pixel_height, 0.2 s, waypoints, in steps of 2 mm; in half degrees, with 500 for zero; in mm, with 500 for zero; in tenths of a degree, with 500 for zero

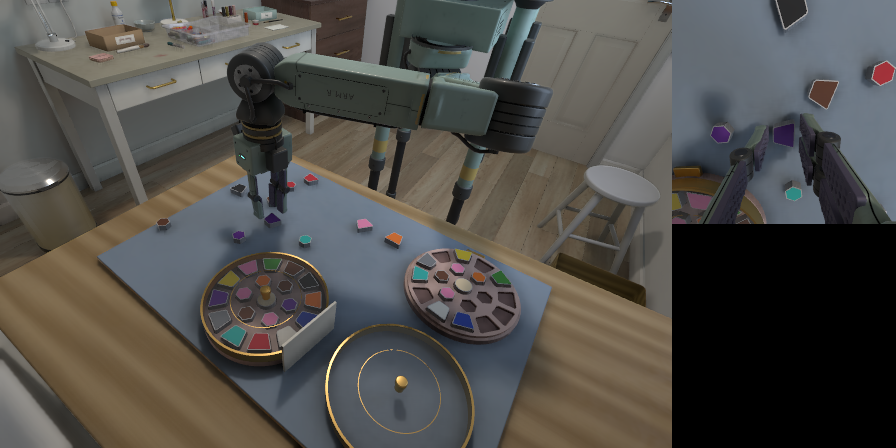R -103 424 531, 0 100 0, 73 0 69, 32. Base. Camera 1257, 4 66 75, 100 -7 0

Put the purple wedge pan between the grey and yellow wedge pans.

R268208412 B500500500
